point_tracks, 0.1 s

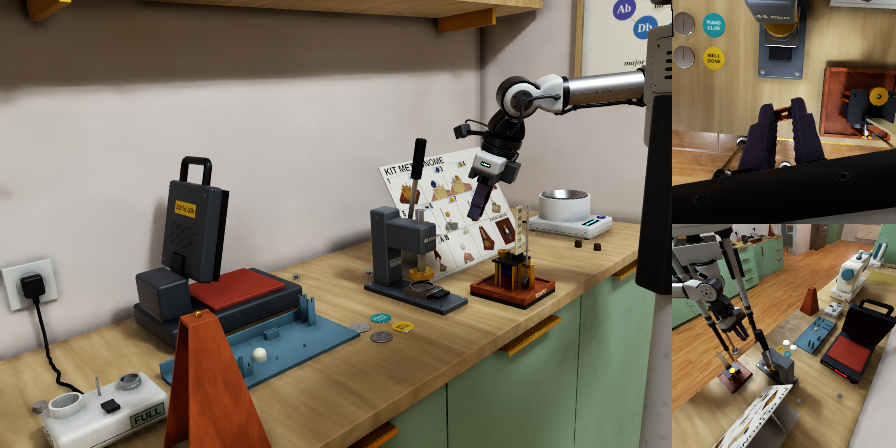R 270 -24 1005, -21 88 42, 54 -25 80, 15. Camera 446, -7 -97 -24
0: (496.6, 151.8, 0.955)
1: (472.3, 212.5, 0.991)
2: (478.1, 208.3, 1.019)

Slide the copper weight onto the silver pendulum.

0: (523.1, 138.5, 0.964)
1: (498.5, 197.4, 1.011)
2: (502.6, 195.3, 1.026)
